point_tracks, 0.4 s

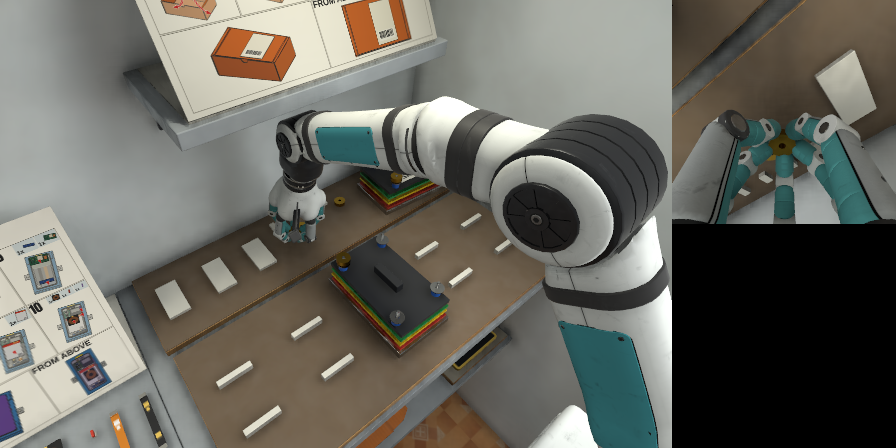R -86 12 829, -14 59 79, -58 -70 42, 19, tips 0 -19 146, 16 -6 147, 9 13 146, -10 14 147, -18 -6 147. Base. Camera 648, -1 -71 -70
0: (297.2, 190.9, 0.734)
1: (298.5, 235.6, 0.821)
2: (288.4, 222.6, 0.837)
3: (0.000, -0.019, 0.146)
4: (0.016, -0.006, 0.147)
5: (0.009, 0.013, 0.146)
6: (-0.010, 0.014, 0.147)
7: (-0.018, -0.006, 0.147)
base: (0.000, 0.000, 0.000)

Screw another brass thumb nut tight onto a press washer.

0: (342.4, 189.0, 0.684)
1: (333.1, 234.9, 0.771)
2: (322.8, 228.6, 0.776)
3: (0.000, -0.006, 0.139)
4: (-0.002, 0.001, 0.136)
5: (-0.001, -0.001, 0.136)
6: (-0.001, -0.004, 0.136)
7: (0.001, 0.001, 0.135)
